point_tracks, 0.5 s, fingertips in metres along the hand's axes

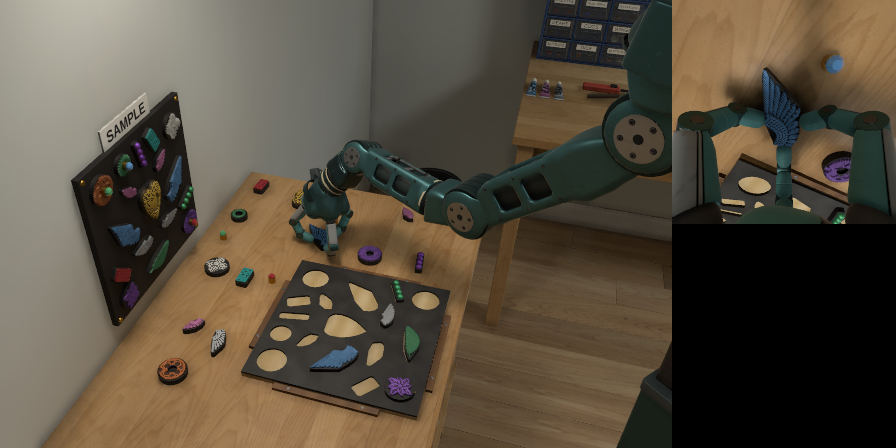R -24 43 1429, -3 78 62, 97 18 -18, 41, tips 0 -32 138, 24 14 135, -23 13 135. Base. Camera 906, 0 -79 -61
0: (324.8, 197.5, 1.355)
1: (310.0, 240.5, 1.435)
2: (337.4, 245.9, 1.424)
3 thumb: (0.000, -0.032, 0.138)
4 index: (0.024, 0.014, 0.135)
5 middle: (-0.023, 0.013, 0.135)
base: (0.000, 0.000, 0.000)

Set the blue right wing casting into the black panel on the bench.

0: (331.8, 189.2, 1.303)
1: (319.6, 235.1, 1.381)
2: (340.9, 239.1, 1.373)
3 thumb: (0.000, -0.026, 0.134)
4 index: (0.016, 0.009, 0.132)
5 middle: (-0.017, 0.010, 0.133)
